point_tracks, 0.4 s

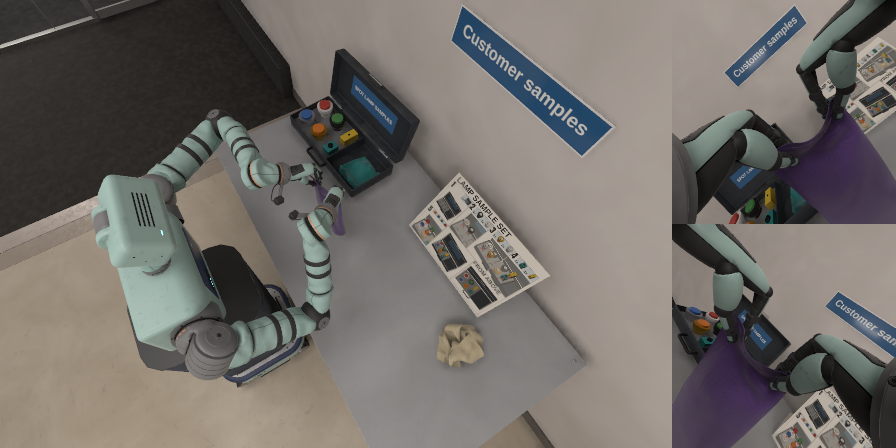R 0 -78 1000, 11 0 99, 47 -88 -5, 0, tips 12 31 106, 17 43 106, 2 43 106. L -56 -131 1026, 45 31 84, -78 60 19, 0, tips 13 -31 106, 17 -42 105, 5 -43 107. Base. Camera 1207, -2 -44 -90
0: (330.0, 193.7, 0.881)
1: (333.5, 200.3, 1.001)
2: (336.6, 194.4, 1.000)
3: (0.012, 0.031, 0.106)
4: (0.017, 0.043, 0.106)
5: (0.002, 0.043, 0.106)
10: (296.2, 163.5, 0.925)
11: (314.7, 183.2, 1.027)
12: (319.6, 179.2, 1.024)
13: (0.013, -0.031, 0.106)
14: (0.017, -0.042, 0.105)
15: (0.005, -0.043, 0.107)
base: (0.000, 0.000, 0.000)

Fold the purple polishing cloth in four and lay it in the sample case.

0: (330.1, 193.7, 0.881)
1: (333.5, 200.3, 1.001)
2: (336.7, 194.4, 1.000)
3: (0.015, 0.053, 0.097)
4: (0.016, 0.030, 0.100)
5: (0.003, 0.037, 0.102)
10: (296.3, 163.5, 0.925)
11: (314.7, 183.1, 1.028)
12: (319.6, 179.2, 1.024)
13: (0.015, -0.053, 0.098)
14: (0.016, -0.028, 0.100)
15: (0.004, -0.035, 0.103)
base: (0.026, 0.105, 0.047)
